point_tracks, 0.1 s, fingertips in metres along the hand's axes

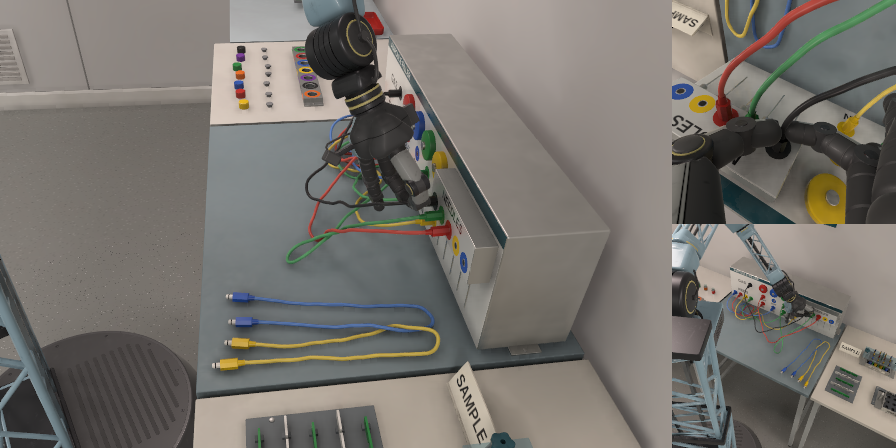R 129 -31 962, 44 85 29, -25 -20 95, 2, tips 0 -15 157, 30 106 171, 0 11 160, -30 104 172. Camera 1566, 3 -79 -62
0: (383.2, 139.1, 0.927)
1: (416.2, 205.4, 0.951)
2: (411.0, 203.1, 0.972)
3 thumb: (0.000, -0.015, 0.157)
4 index: (0.030, 0.106, 0.171)
5 middle: (0.000, 0.011, 0.160)
6 ring: (-0.030, 0.104, 0.172)

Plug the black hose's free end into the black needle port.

0: (383.6, 138.7, 0.928)
1: (416.4, 204.5, 0.954)
2: (411.6, 202.5, 0.973)
3 thumb: (0.000, -0.010, 0.156)
4 index: (0.030, 0.101, 0.173)
5 middle: (0.000, 0.003, 0.156)
6 ring: (-0.030, 0.099, 0.175)
